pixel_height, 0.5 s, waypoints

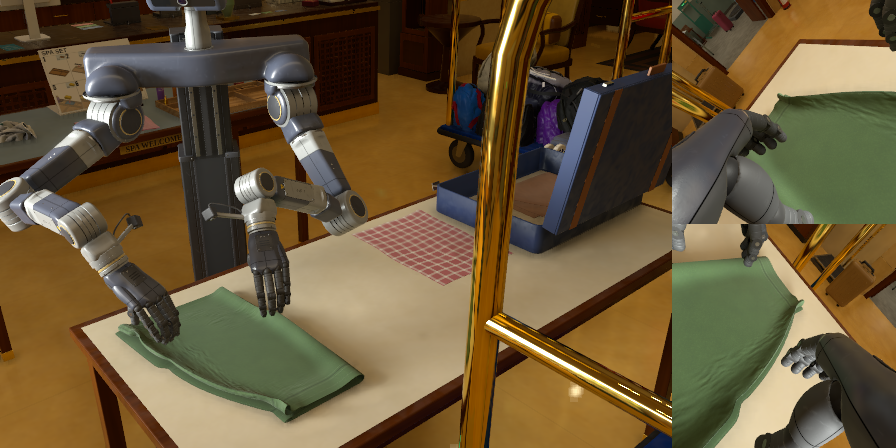R -370 752 1126, 1 100 6, 89 1 -45, 79, tips 15 0 124, 21 94 125, 4 94 126, -13 95 122, -28 96 107. L -165 752 1214, 2 100 -6, -23 6 97, 80, tips 15 1 124, 21 -94 125, 4 -94 125, -13 -94 122, -28 -96 107. Base. Camera 866, -1 43 90, 100 2 0

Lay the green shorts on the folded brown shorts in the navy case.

R186333084501535497499t500500500m500500500r500500500l500499500 L265299085502463512499t500500500i500500500m500500500r500500500l500500500 B500500500
